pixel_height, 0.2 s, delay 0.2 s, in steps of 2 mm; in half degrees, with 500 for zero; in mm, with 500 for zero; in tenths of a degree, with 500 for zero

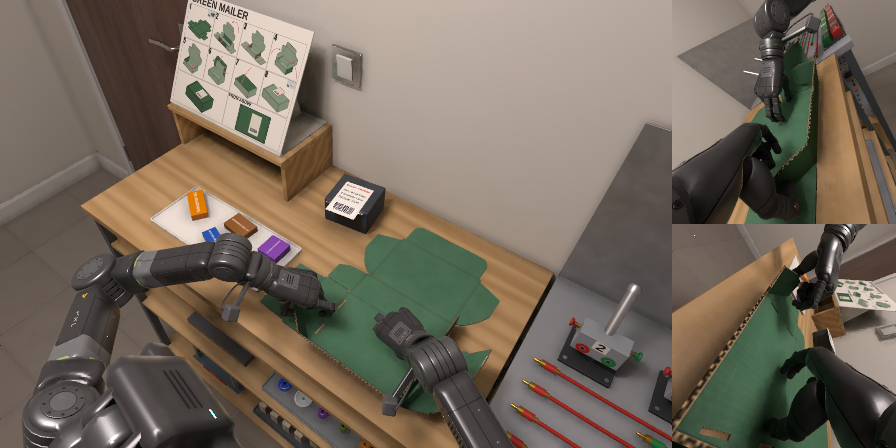R 131 848 472, 28 89 35, -69 -7 72, 64, tips 11 6 124, 22 85 125, 6 85 125, -10 41 62, -21 40 56. L -52 830 524, 22 97 7, -97 21 14, 26, tips 17 -18 107, 17 -75 107, 7 -44 75, -10 -40 66, -21 -39 59. Base. Camera 1686, 0 73 69, 100 0 0

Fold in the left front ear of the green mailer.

R400345412498500500498t504503500i501500500m500501500r500500502l501499502 L324318433484531504499t499499499i499500500m500500500r500501500l500500500 B500500500
